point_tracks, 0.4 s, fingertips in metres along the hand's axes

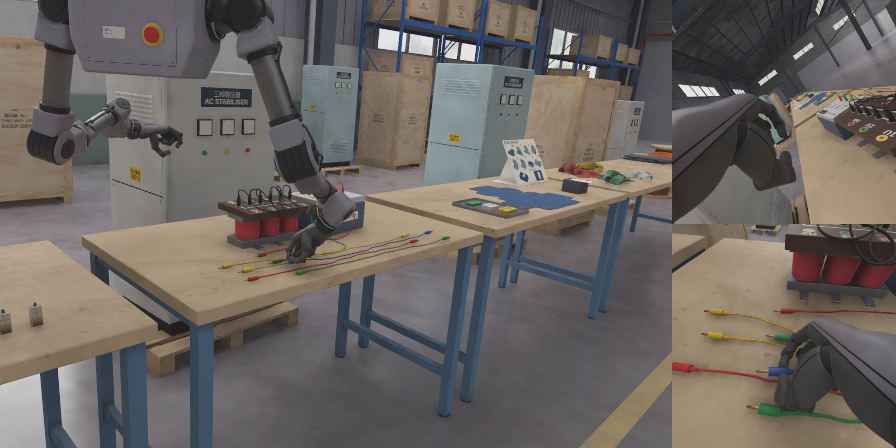R -127 118 1601, -36 92 -18, -55 -5 84, 1, tips 14 33 109, 21 53 110, 5 44 63, -12 42 56, -27 39 52. L -551 -248 1830, 43 70 57, -63 68 -37, 10, tips 15 -29 108, 22 -64 109, 5 -44 75, -11 -40 66, -27 -37 59. Base. Camera 552, 7 -96 -26
0: (307.5, 225.7, 1.622)
1: (294.3, 262.9, 1.592)
2: (290.9, 262.1, 1.610)
3 thumb: (0.014, 0.033, 0.109)
4 index: (0.021, 0.053, 0.110)
5 middle: (0.005, 0.044, 0.063)
6 ring: (-0.012, 0.042, 0.056)
7 little: (-0.027, 0.039, 0.052)
10: (151.6, 121.7, 1.762)
11: (170.2, 153.0, 1.824)
12: (176.7, 147.4, 1.835)
13 thumb: (0.015, -0.029, 0.108)
14 index: (0.022, -0.064, 0.109)
15 middle: (0.005, -0.044, 0.075)
16 ring: (-0.011, -0.040, 0.066)
17 little: (-0.027, -0.037, 0.059)
base: (0.000, 0.000, 0.000)

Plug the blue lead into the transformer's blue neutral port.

0: (308.2, 202.1, 1.614)
1: (295.7, 239.6, 1.589)
2: (292.3, 238.9, 1.605)
3 thumb: (0.017, 0.041, 0.106)
4 index: (0.020, 0.046, 0.105)
7 little: (-0.028, 0.040, 0.051)
10: (151.6, 121.8, 1.762)
11: (170.2, 153.1, 1.824)
12: (176.7, 147.5, 1.835)
14 index: (0.023, -0.064, 0.109)
16 ring: (-0.011, -0.040, 0.067)
17 little: (-0.028, -0.037, 0.059)
